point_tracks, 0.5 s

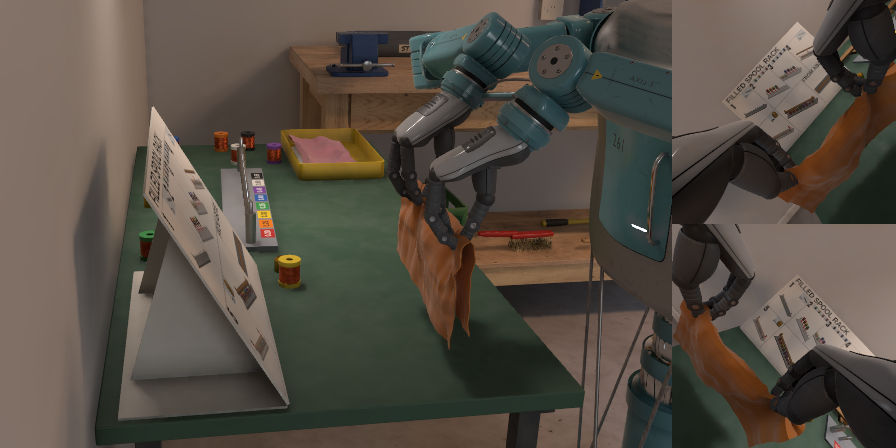R 114 -41 1155, -3 94 34, -95 8 -30, 0, tips 15 39 123, 21 52 125, 4 53 124. L 144 14 1004, -3 94 34, 100 1 5, 0, tips 15 -40 124, 22 -53 125, 5 -52 125. Base. Camera 535, 3 -94 -34
0: (424.7, 105.8, 1.115)
1: (425.9, 192.6, 1.158)
2: (412.3, 193.7, 1.152)
3: (0.015, 0.039, 0.123)
4: (0.021, 0.052, 0.125)
5: (0.004, 0.053, 0.124)
10: (464.8, 135.8, 0.963)
11: (465.2, 235.2, 1.004)
12: (448.4, 235.0, 1.003)
13: (0.015, -0.040, 0.124)
14: (0.022, -0.053, 0.125)
15: (0.005, -0.052, 0.125)
base: (0.000, 0.000, 0.000)

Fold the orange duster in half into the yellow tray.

3: (0.016, 0.046, 0.121)
4: (0.020, 0.046, 0.123)
5: (0.004, 0.053, 0.123)
10: (464.7, 136.1, 0.963)
11: (465.4, 235.5, 1.004)
12: (448.1, 235.3, 1.003)
13: (0.016, -0.046, 0.121)
14: (0.020, -0.046, 0.123)
15: (0.005, -0.050, 0.123)
